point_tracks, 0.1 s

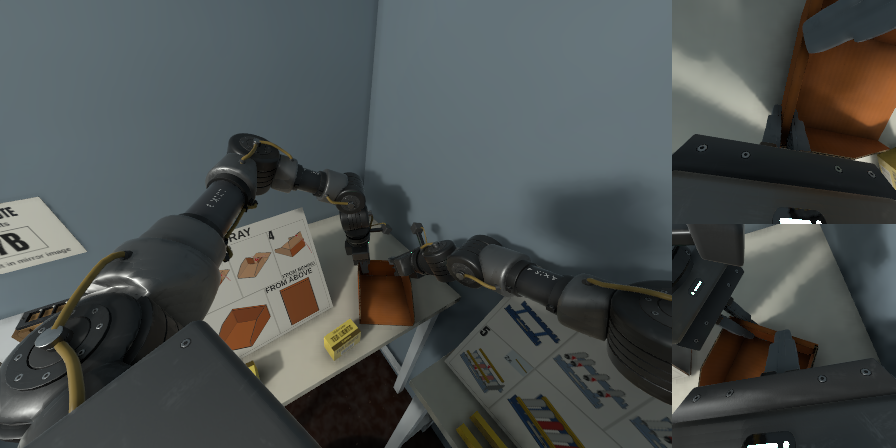R 175 112 722, -33 14 93, 88 -29 36, 0. L 94 140 760, 21 78 59, -5 61 -79, 9. Base. Head 38 38. Camera 608, 0 -80 -61
0: (418.0, 259.7, 0.611)
1: (389.4, 260.7, 0.719)
2: (394.6, 258.4, 0.726)
10: (358.3, 239.0, 0.689)
11: (364.2, 269.9, 0.749)
12: (363.7, 263.0, 0.772)
base: (0.000, 0.000, 0.000)
head: (0.656, 0.655)

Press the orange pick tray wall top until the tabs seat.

0: (416.3, 263.2, 0.623)
1: (388.8, 265.2, 0.731)
2: (393.9, 262.9, 0.738)
10: (358.3, 238.9, 0.693)
11: (364.2, 269.6, 0.752)
12: (363.8, 263.3, 0.774)
